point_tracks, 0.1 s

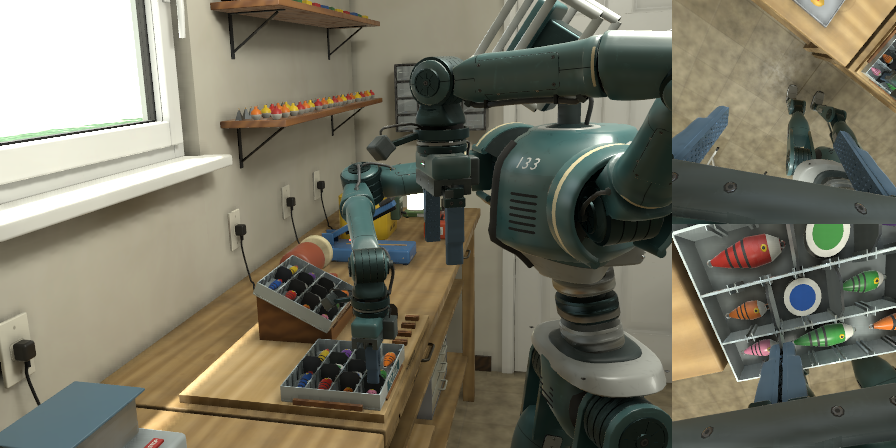R 69 277 1252, 6 97 22, 28 -22 93, 1. L 141 25 902, 5 97 22, -8 -21 97, 110. Base. Camera 603, -5 -97 -22
0: (369.9, 312.2, 1.227)
1: (371.6, 376.8, 1.243)
2: (374.3, 371.9, 1.262)
10: (440.6, 151.2, 0.876)
11: (431.0, 231.1, 0.965)
12: (454.4, 255.0, 0.838)
base: (0.000, 0.000, 0.000)

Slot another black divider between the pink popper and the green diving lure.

0: (369.9, 312.2, 1.227)
1: (371.0, 378.1, 1.238)
2: (374.9, 370.6, 1.267)
